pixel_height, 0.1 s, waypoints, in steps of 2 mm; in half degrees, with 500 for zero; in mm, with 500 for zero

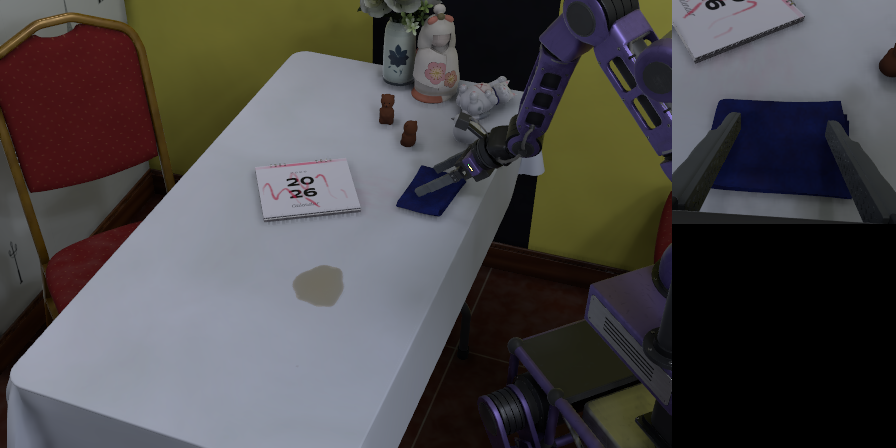R 177 1216 1691, -66 66 36, 48 0 88, 80. Camera 2003, -1 62 79, 100 1 0

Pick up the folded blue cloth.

R430179390
